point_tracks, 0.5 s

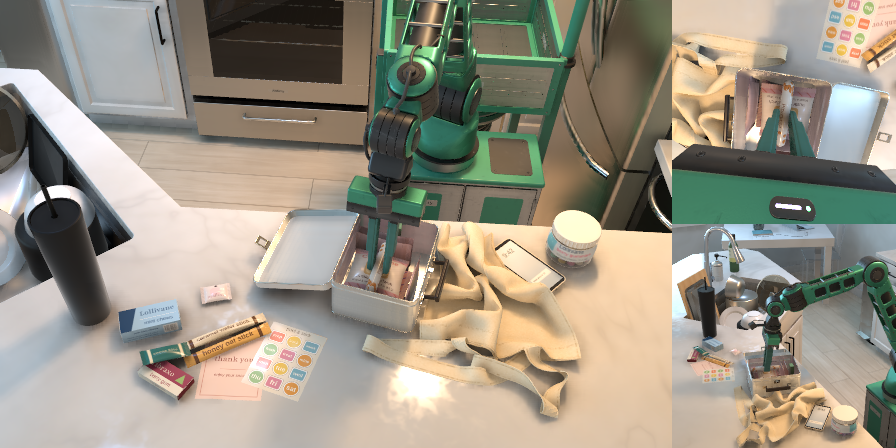R 80 72 1276, -5 79 61, -95 -22 21, 17. Camera 1050, 1 -70 -72
0: (384.5, 209.9, 1.202)
1: (388.3, 264.6, 1.272)
2: (368.7, 259.9, 1.280)

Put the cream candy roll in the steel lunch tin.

0: (384.6, 209.8, 1.202)
1: (396.8, 266.7, 1.268)
2: (360.4, 257.8, 1.283)
